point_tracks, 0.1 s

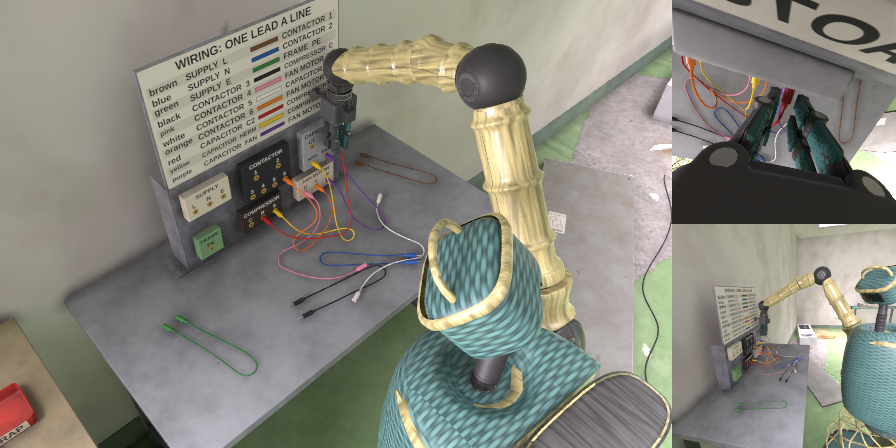R 0 -219 1566, -5 66 75, 73 -48 48, 21. Base. Camera 1193, 0 -70 -72
0: (337.5, 103.9, 1.476)
1: (329.3, 143.7, 1.557)
2: (340.6, 137.3, 1.576)
base: (0.000, 0.000, 0.000)

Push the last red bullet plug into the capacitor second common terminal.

0: (337.7, 104.0, 1.476)
1: (328.7, 144.1, 1.555)
2: (341.3, 137.0, 1.577)
